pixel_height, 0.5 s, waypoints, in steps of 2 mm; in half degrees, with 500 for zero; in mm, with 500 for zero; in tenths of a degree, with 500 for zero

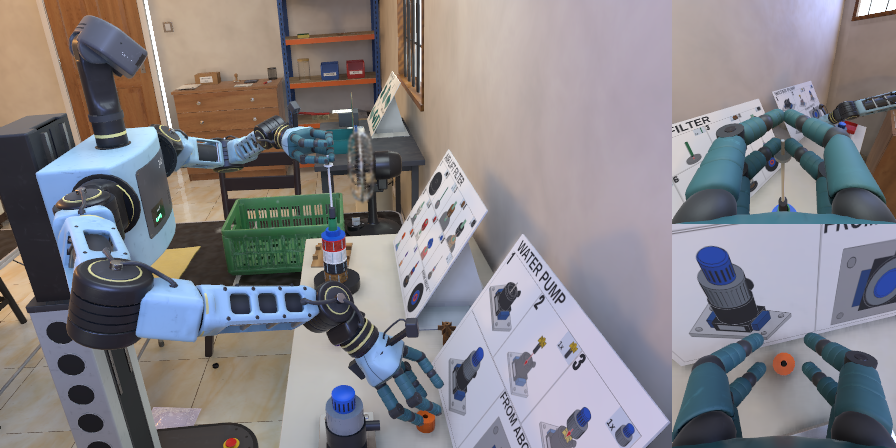R 104 594 642, 67 72 -16, -23 1 -97, 41, tips 19 -29 131, 19 29 131, -19 29 131, -19 -29 131. L -42 309 1104, 63 4 -78, -78 0 -63, 0, tips 18 7 130, 19 -7 130, -19 -10 131, -19 8 131. Base. Camera 1451, -3 40 92, 100 7 0

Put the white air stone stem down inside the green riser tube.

R425398429500500500501t500499500i500500500m500500500r500500500 L327176542t500499499i500503499m500505499r500496498 B500500500
